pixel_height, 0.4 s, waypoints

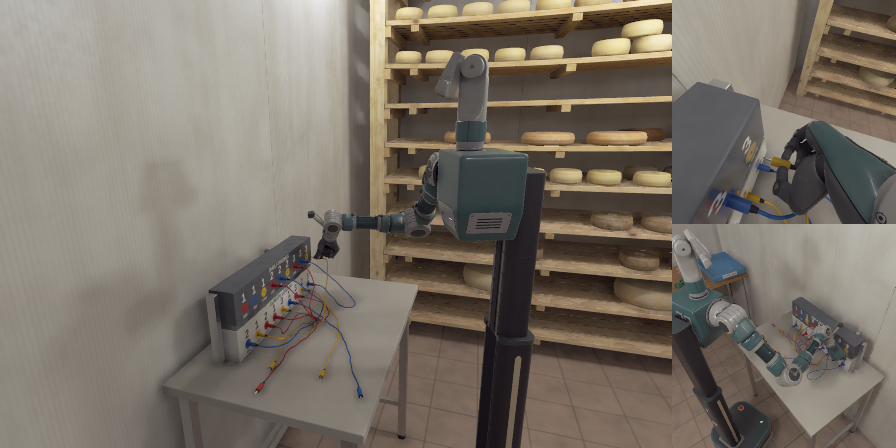R -89 580 1541, -48 87 -3, 37 24 90, 2, tips 17 34 107, 19 56 108, 6 44 64, -10 43 57, -22 42 52. Base. Camera 733, -1 27 96, 100 2 0

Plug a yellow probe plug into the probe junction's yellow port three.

R314258153499503498498t500505498i501496498m500500500r500500500l501499500 B500500500
